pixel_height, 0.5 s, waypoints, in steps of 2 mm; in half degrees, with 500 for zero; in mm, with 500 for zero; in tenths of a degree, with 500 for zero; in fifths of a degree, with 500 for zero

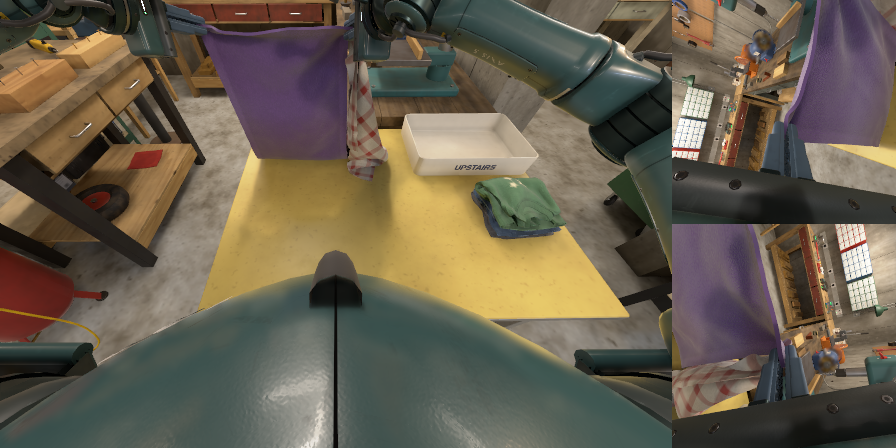R 28 138 552, -32 38 87, 0 -91 40, 5. L -255 128 540, 40 37 84, 1 91 -41, 3. Base. Head 0 54. Camera 1323, 0 81 58, 100 0 0

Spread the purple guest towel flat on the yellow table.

R350074566487493505495 L198072571487504498498 B500500500 E500500
